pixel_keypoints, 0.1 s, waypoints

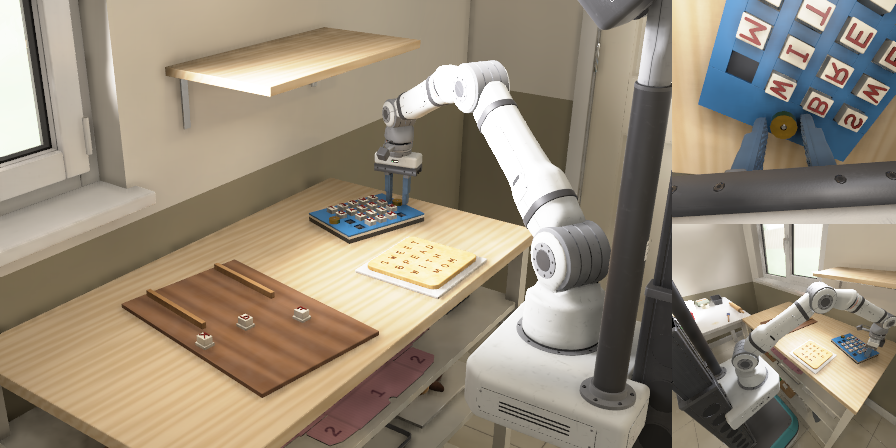R 155 -66 2140, 0 92 40, -91 -16 38, 33. Base. Camera 834, 0 -92 -40

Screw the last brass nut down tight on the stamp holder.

R561393500563461503556458497
